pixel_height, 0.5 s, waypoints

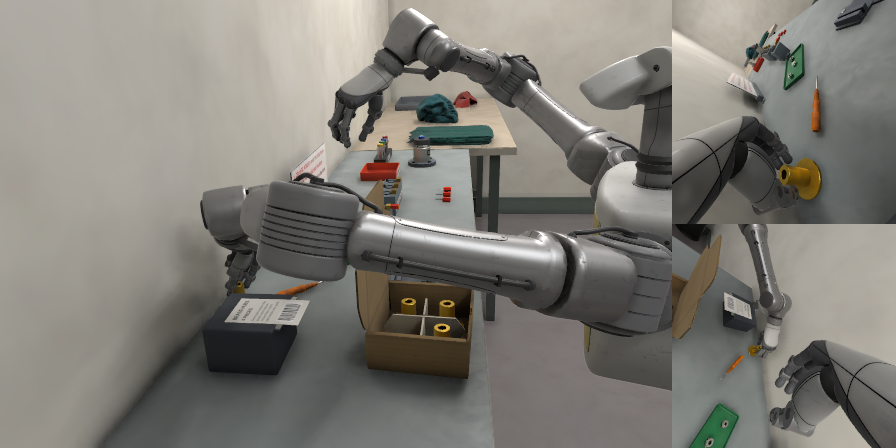R 24 207 1123, -20 93 32, -85 0 -52, 28, tips 15 28 134, 26 72 135, 7 72 135, -11 43 71. L -227 463 984, -35 93 12, -30 1 -95, 31, tips 15 -26 134, 25 -73 135, 7 -73 135, -11 -43 72. Base. Camera 509, -2 33 94, 100 7 0

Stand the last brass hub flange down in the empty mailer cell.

R353136303t500500500i500500500m500500500r500500500 L238286042500500500487t501495500i500508500m500509500r500500500 B500500500
